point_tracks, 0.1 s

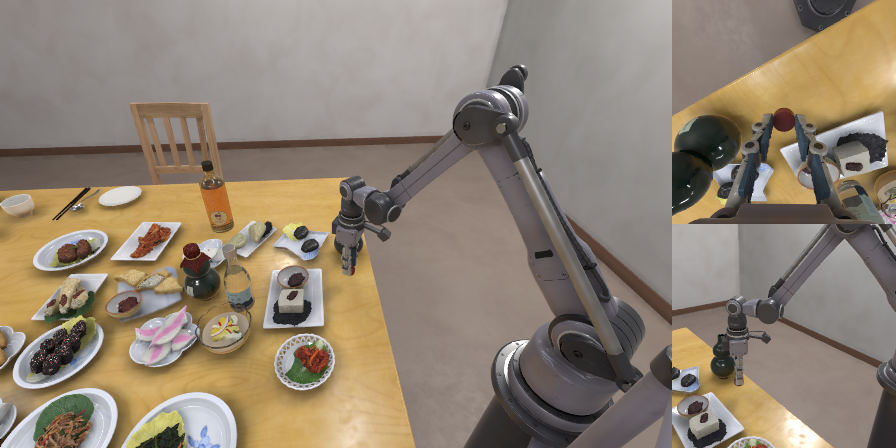R 37 109 878, 0 81 59, -40 54 -74, 30. Camera 682, 0 -81 -59
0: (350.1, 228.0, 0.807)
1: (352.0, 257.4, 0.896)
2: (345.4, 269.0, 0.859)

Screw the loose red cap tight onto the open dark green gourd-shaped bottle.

0: (350.6, 208.5, 0.782)
1: (348.9, 243.8, 0.861)
2: (349.3, 248.7, 0.844)
